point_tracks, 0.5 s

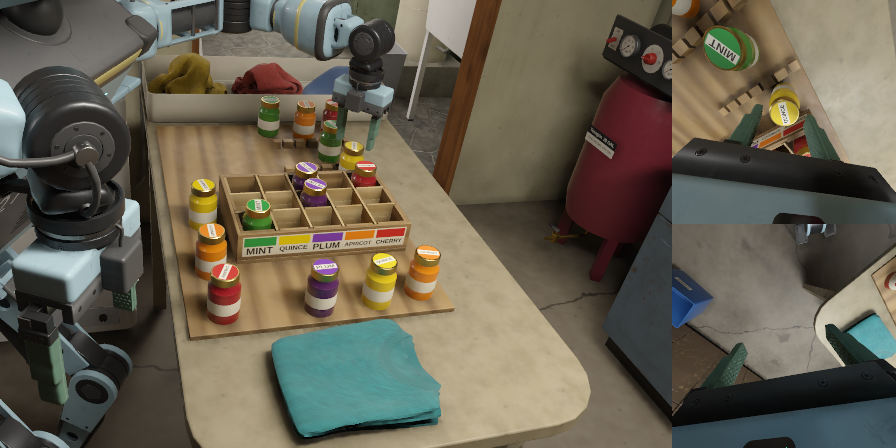R -217 103 572, -13 82 55, 21 -52 83, 110. L 40 -176 1330, -13 82 55, 88 36 -32, 58. Base. Camera 1470, 13 -82 -55
0: (79.0, 228.2, 0.505)
1: (48.7, 392.4, 0.518)
2: (125.8, 293.4, 0.626)
10: (363.5, 83.1, 1.263)
11: (371.2, 143.7, 1.318)
12: (337.7, 131.8, 1.342)
base: (0.000, 0.000, 0.000)

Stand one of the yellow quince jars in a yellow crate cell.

0: (79.3, 228.1, 0.506)
1: (49.0, 392.3, 0.518)
2: (126.0, 293.4, 0.626)
10: (362.6, 91.3, 1.274)
11: (370.2, 151.3, 1.327)
12: (336.9, 139.3, 1.352)
